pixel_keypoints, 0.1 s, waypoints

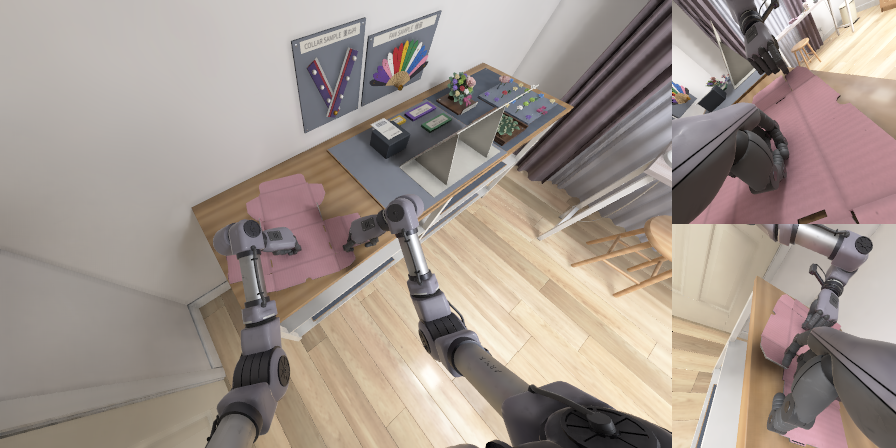R 75 78 750, -10 50 86, -98 10 -18, 24, tips 16 19 108, 23 73 110, 5 43 74, -11 40 66, -27 38 59. L -153 100 762, 8 45 89, -91 40 -12, 0, tips 12 -48 104, 21 -45 106, 5 -44 70, -11 -40 62, -27 -38 56. Base. Camera 1490, 0 -49 -87

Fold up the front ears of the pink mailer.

R527511503527534503512537501t499500501i500501500m500500500r500500500l500500500 L443523502452545503457541502t504501501i500500500m500500500r500500500l500500500 B500501500
